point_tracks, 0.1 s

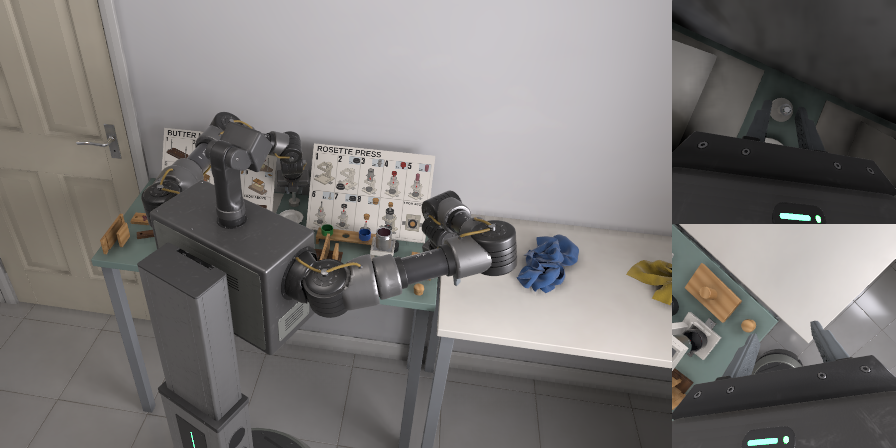R 318 146 1799, 21 62 76, 71 44 -55, 72. L -154 -124 2273, -3 38 93, 100 0 3, 34. Base. Camera 1368, 1 -79 -61
0: (441.2, 248.8, 1.708)
1: (431.9, 265.6, 1.824)
2: (457.4, 280.9, 1.773)
10: (291.7, 174.6, 2.162)
11: (300.3, 189.3, 2.274)
12: (285.6, 189.3, 2.273)
base: (0.000, 0.000, 0.000)

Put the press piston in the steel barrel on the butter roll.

10: (291.8, 174.8, 2.167)
11: (300.4, 189.5, 2.279)
12: (285.8, 189.4, 2.277)
